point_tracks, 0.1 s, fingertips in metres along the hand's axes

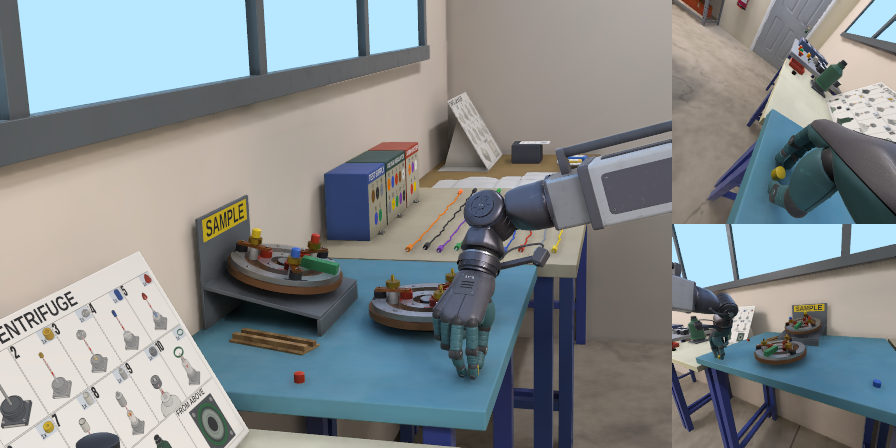R 203 208 1400, 4 98 21, -51 20 -84, 25, tips 15 28 122, 23 68 123, 6 67 123, -8 31 78, -18 32 70. Base. Camera 1369, -4 -98 -21
0: (471.4, 285.3, 1.375)
1: (477.9, 358.6, 1.419)
2: (466.3, 368.3, 1.381)
3 thumb: (0.015, 0.028, 0.122)
4 index: (0.023, 0.068, 0.123)
5 middle: (0.006, 0.067, 0.123)
6 ring: (-0.008, 0.031, 0.078)
7 little: (-0.018, 0.032, 0.070)
base: (0.000, 0.000, 0.000)

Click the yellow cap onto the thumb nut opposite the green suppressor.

0: (471.4, 285.1, 1.375)
1: (477.4, 358.9, 1.417)
2: (466.9, 367.7, 1.383)
3 thumb: (0.015, 0.030, 0.122)
4 index: (0.023, 0.063, 0.123)
5 middle: (0.006, 0.065, 0.123)
6 ring: (-0.008, 0.032, 0.077)
